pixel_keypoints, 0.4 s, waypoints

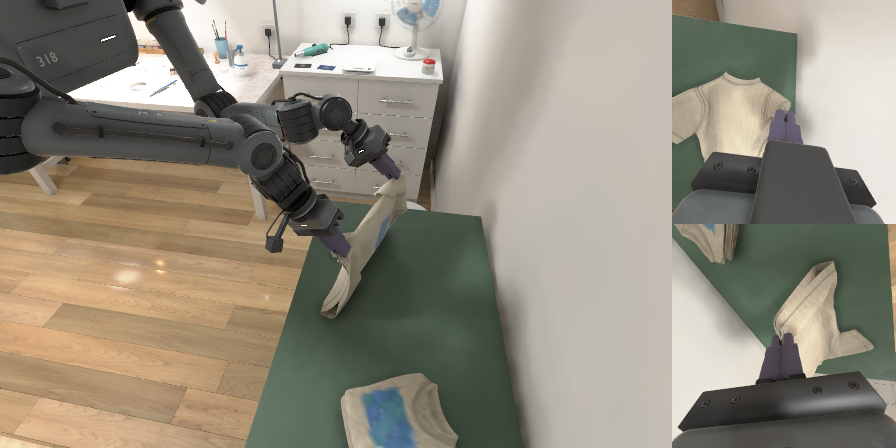R 11 50 698, 54 62 57, -74 2 67, 4. L 138 -121 837, 69 57 44, 67 -26 -70, 3. Base. Camera 715, -1 -73 -69

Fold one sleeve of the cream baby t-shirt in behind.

R484500517520556516513555510 L534397504569441512564444506 B500500500
